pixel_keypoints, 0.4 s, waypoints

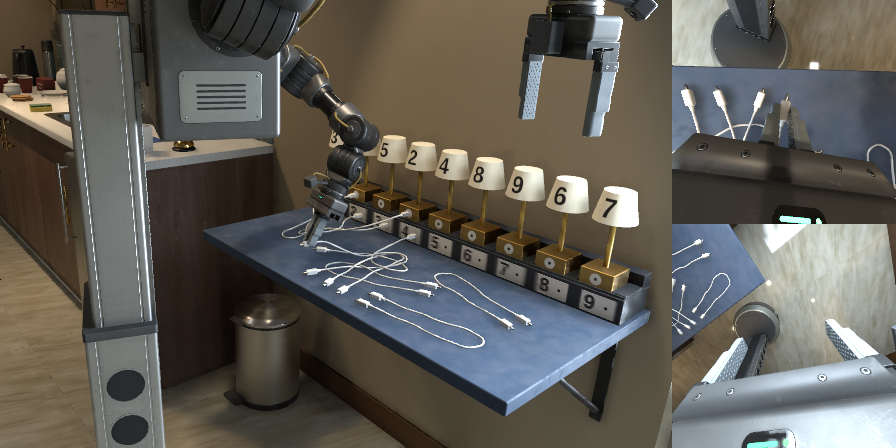R 277 -133 750, -3 94 33, 35 32 -88, 110. L -63 38 1488, -43 90 9, -47 -31 83, 12. Base. Camera 604, 3 -94 -33

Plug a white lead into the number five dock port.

R735188500 L504447517488514499494517510 B500500500
